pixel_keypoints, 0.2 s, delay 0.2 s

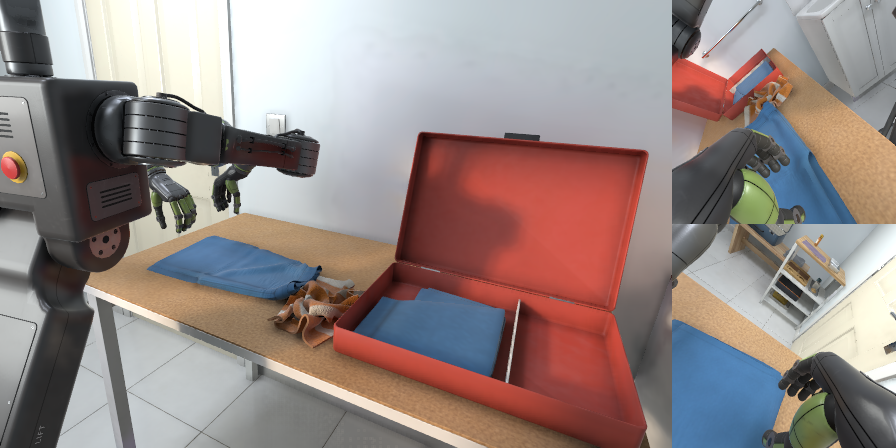R -333 -49 1209, 1 96 30, -87 -14 47, 49, tips 15 15 125, 21 79 126, 4 79 125, -12 80 121, -27 82 110. L -437 5 1043, 1 95 30, -88 -13 45, 49, tips 15 -15 124, 21 -79 125, 4 -79 125, -13 -79 122, -27 -82 109. Base. Camera 501, 4 -94 -33

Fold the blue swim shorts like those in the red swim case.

R387416498401477496383472500t500500500i500500500m500500500r500500500l500500500 L329435497325499499345504495t500500500i500501500m500500500r500501500l500501500 B523528577
